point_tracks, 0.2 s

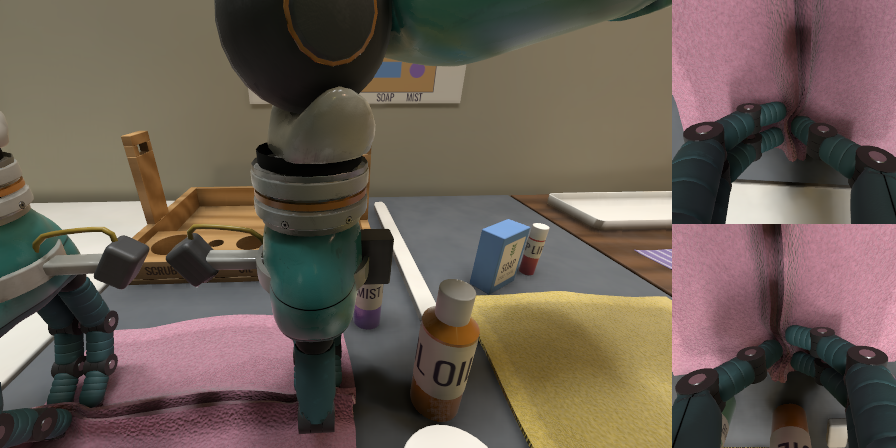R -14 125 231, 0 90 44, -5 -44 90, 3, tips 0 -10 144, 12 9 146, -12 12 145. L -197 129 222, -1 90 44, 7 44 -90, 3, tips 0 14 144, 12 -6 145, -12 -6 146. Base. Head -9 26. Camera 996, 0 -90 -43
0: (312.4, 252.7, 0.179)
1: (317.0, 401.6, 0.221)
2: (317.0, 373.6, 0.242)
3: (0.000, -0.010, 0.144)
4: (0.012, 0.009, 0.146)
5: (-0.012, 0.012, 0.145)
10: (-15.1, 261.7, 0.169)
11: (54.1, 415.5, 0.212)
12: (77.4, 384.8, 0.233)
13: (0.000, 0.014, 0.144)
14: (0.012, -0.006, 0.145)
15: (-0.012, -0.006, 0.146)
base: (0.000, 0.000, 0.000)
head: (-0.151, 0.450)

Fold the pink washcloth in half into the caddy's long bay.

0: (309.9, 231.6, 0.173)
1: (315.1, 386.9, 0.216)
2: (315.2, 363.0, 0.234)
3: (0.000, -0.001, 0.140)
4: (0.012, 0.000, 0.143)
5: (-0.012, 0.008, 0.143)
10: (-26.9, 240.1, 0.163)
11: (49.3, 400.3, 0.207)
12: (70.2, 374.3, 0.225)
13: (0.000, 0.005, 0.141)
14: (0.012, 0.000, 0.142)
15: (-0.012, 0.001, 0.143)
head: (-0.148, 0.450)
